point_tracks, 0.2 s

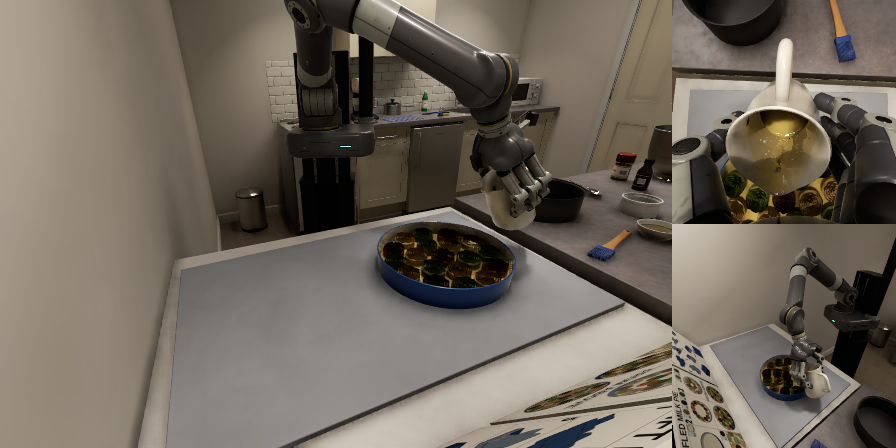R 396 -71 726, 47 67 58, 35 46 -81, 85, tips 0 -56 176, 30 43 178, 0 52 178, -30 44 178. Base. Camera 435, -4 -90 -43
0: (498.9, 150.3, 0.656)
1: (490.3, 183.9, 0.768)
2: (527.1, 201.4, 0.683)
3: (0.000, -0.056, 0.176)
4: (0.030, 0.043, 0.178)
5: (0.000, 0.052, 0.178)
6: (-0.030, 0.044, 0.178)
base: (0.000, 0.000, 0.000)

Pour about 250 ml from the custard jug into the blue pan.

0: (492.1, 149.7, 0.647)
1: (490.1, 186.4, 0.749)
2: (517.2, 203.0, 0.672)
3: (0.000, -0.025, 0.171)
4: (0.030, 0.028, 0.175)
5: (0.000, 0.032, 0.176)
6: (-0.030, 0.028, 0.176)
